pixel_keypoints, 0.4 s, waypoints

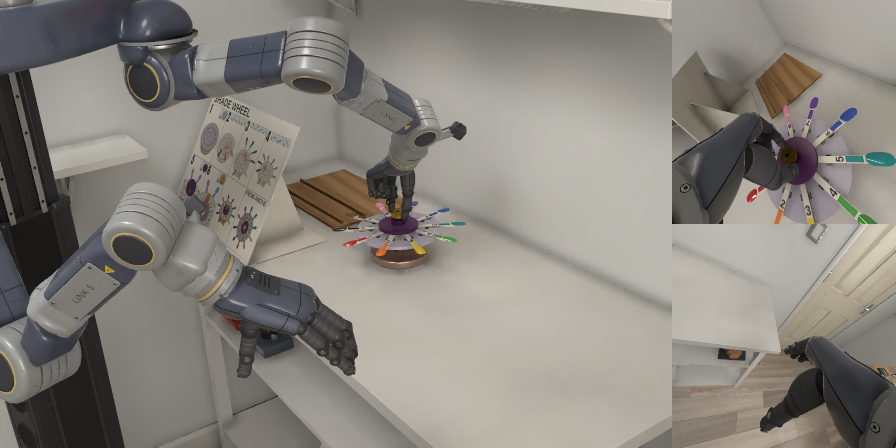R -47 155 862, 15 86 49, 99 -16 -2, 96, tips 15 -12 123, 21 106 124, 4 106 125, -13 107 122, -28 104 102. L 122 -28 1506, 7 91 40, 43 34 -83, 16, tips 18 -25 124, 15 -69 126, 7 -44 70, -10 -42 62, -22 -41 56. Base. Camera 1496, -7 -91 -41

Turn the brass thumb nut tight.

R438571500408713500508689500 L558392500563480505558475496t497488498i503513498m500500500r500500500l500500500 B500500500
